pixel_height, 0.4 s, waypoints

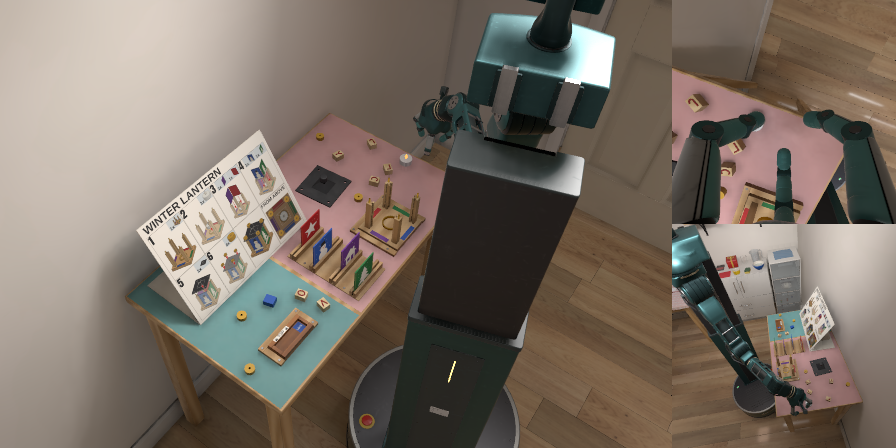R 292 1369 1423, 0 97 23, 68 16 -71, 53, tips 0 -35 153, 30 17 153, -30 17 152. Base. Camera 1469, 1 78 63, 100 -1 0

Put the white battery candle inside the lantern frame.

R417146061484501497501i500501500m500501501 B500500500
